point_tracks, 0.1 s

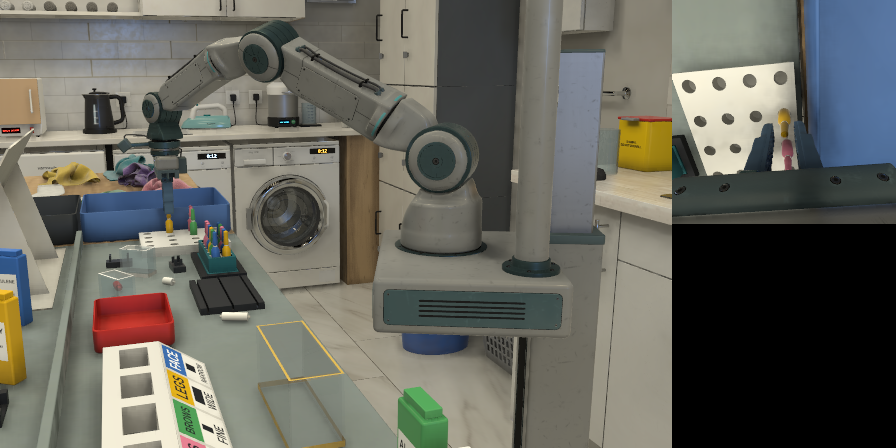R -380 -38 1606, 1 98 22, -30 -21 93, 22. Base. Camera 381, -1 -98 -21
0: (164.3, 153.7, 1.580)
1: (168.2, 208.1, 1.587)
2: (166.8, 204.7, 1.625)
base: (0.000, 0.000, 0.000)

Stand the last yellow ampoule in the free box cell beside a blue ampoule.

0: (164.1, 154.0, 1.580)
1: (167.8, 207.6, 1.596)
2: (167.1, 205.9, 1.616)
